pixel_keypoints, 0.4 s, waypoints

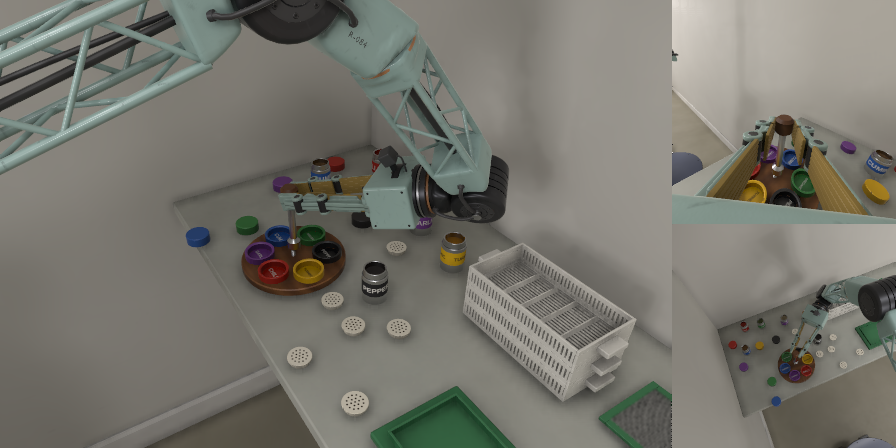R -72 -53 1015, -89 1 46, 38 -54 75, 32. Camera 694, -3 -82 -57

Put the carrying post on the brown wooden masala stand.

R518456500458463512462455488
